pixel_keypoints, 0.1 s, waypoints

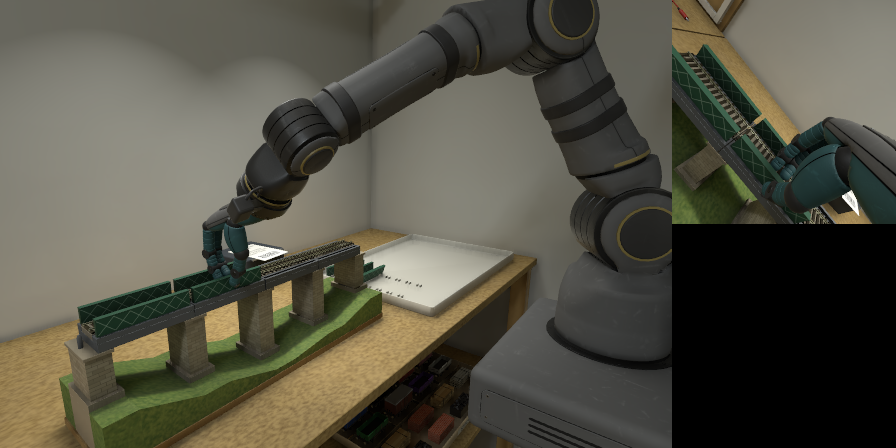R -141 67 534, -6 95 31, -81 -23 54, 13, tips 13 26 104, 18 52 106, 3 52 105. Base. Camera 1181, -1 -97 -23

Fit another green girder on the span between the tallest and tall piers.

R387426494400567493381555498t500500500i500500500m500500500 B500500500
